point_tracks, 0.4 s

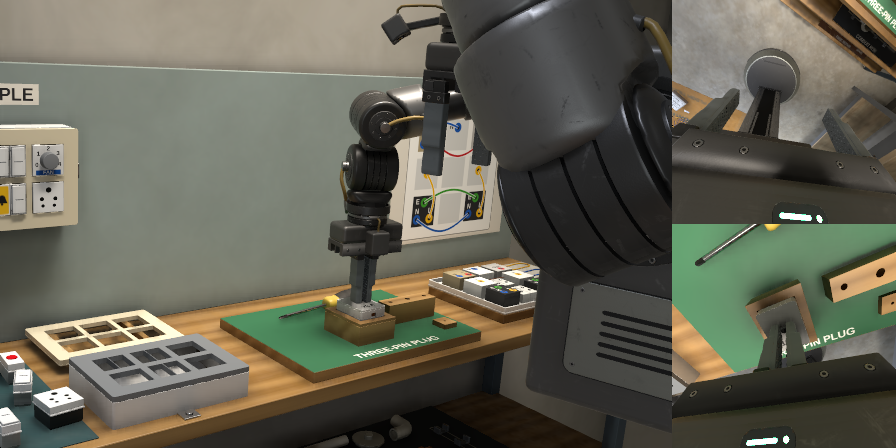R 41 114 1329, -7 97 22, 86 -5 50, 7. L 133 -71 890, -7 97 22, 56 -14 81, 110. Camera 1344, 7 -97 -22
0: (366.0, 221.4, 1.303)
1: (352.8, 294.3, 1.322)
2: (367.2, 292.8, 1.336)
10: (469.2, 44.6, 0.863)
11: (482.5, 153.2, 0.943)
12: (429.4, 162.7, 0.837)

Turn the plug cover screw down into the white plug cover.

0: (364.9, 221.5, 1.303)
1: (351.4, 296.3, 1.313)
2: (366.7, 291.1, 1.346)
10: (469.0, 44.6, 0.864)
11: (482.2, 153.1, 0.943)
12: (429.2, 162.6, 0.837)
